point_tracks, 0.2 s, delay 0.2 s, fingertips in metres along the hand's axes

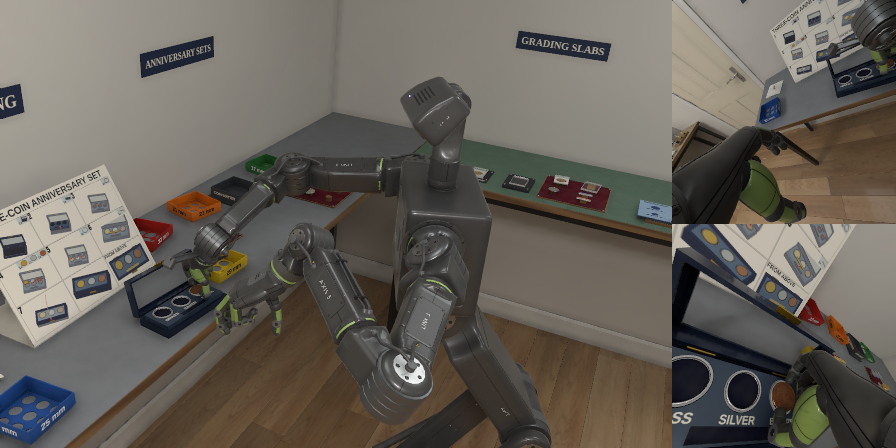R -347 168 1666, 4 86 52, -59 -40 71, 22, tips 16 21 107, 17 71 108, 6 45 63, -10 43 56, -22 42 51. L -159 194 1248, -6 89 45, 100 7 -1, 77, tips 15 -1 125, 24 -93 125, 6 -93 125, -10 -40 66, -22 -39 60. Base. Camera 944, 6 -89 -45
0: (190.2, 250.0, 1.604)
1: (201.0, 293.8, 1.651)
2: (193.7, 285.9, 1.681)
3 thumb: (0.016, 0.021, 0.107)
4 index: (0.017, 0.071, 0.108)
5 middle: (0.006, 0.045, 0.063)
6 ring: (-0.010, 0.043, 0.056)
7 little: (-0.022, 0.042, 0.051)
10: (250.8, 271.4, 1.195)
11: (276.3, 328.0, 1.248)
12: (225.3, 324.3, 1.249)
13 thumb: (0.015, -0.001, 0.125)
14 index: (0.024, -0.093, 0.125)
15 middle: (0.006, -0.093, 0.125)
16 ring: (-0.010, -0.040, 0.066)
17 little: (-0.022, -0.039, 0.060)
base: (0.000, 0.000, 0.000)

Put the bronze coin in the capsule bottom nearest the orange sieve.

0: (190.3, 249.8, 1.604)
1: (201.5, 294.0, 1.650)
2: (193.4, 285.4, 1.682)
3 thumb: (0.016, 0.019, 0.107)
4 index: (0.017, 0.074, 0.108)
5 middle: (0.006, 0.045, 0.062)
7 little: (-0.021, 0.042, 0.051)
10: (250.9, 271.3, 1.195)
11: (276.3, 327.9, 1.248)
12: (225.4, 324.2, 1.249)
14 index: (0.024, -0.092, 0.125)
15 middle: (0.006, -0.093, 0.126)
17 little: (-0.022, -0.039, 0.059)
